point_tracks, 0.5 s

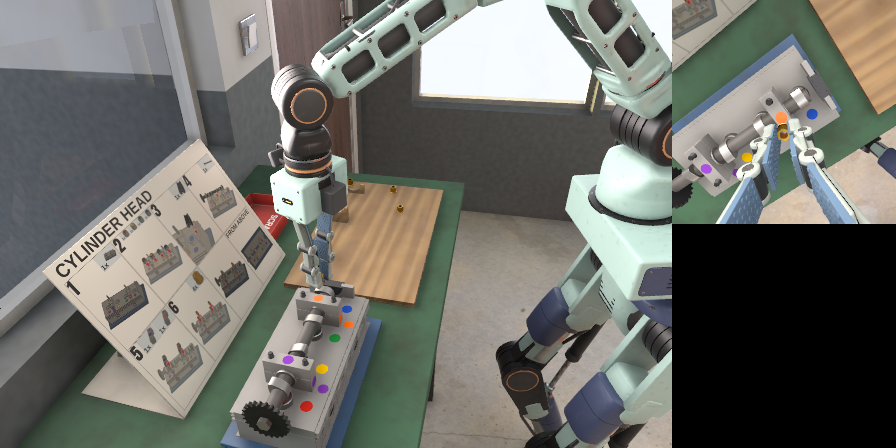R -26 72 813, 6 82 57, 61 -48 63, 12. Base. Camera 688, -6 -83 -56
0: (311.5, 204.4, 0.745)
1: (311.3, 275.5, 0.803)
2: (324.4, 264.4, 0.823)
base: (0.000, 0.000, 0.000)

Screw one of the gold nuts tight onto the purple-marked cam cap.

0: (297.3, 238.7, 0.662)
1: (305.7, 313.8, 0.721)
2: (304.9, 303.7, 0.738)
